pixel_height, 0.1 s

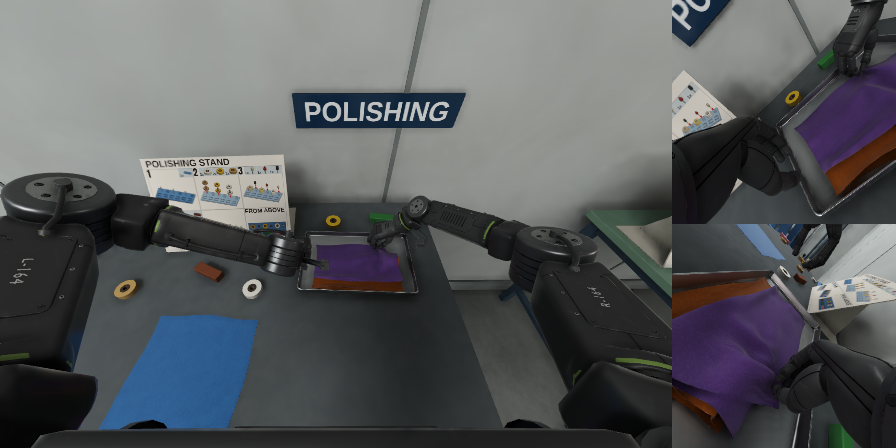R 144 613 447, -2 100 8, -100 -2 4, 1, tips 14 35 102, 17 48 104, 4 49 104, -11 45 102, -24 48 92. L -83 526 333, 1 100 0, -4 0 -100, 20, tips 13 -23 104, 18 -56 105, 4 -56 105, -11 -56 102, -23 -58 92. Base. Head 0 48. Camera 629, 0 74 67, 100 0 0

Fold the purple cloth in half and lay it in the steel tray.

R378245021500500500499t500504499i500497499m500499499r500501500l500500500 L305260103500500500501t500500500m500500500r500500500l501500500 B500500500
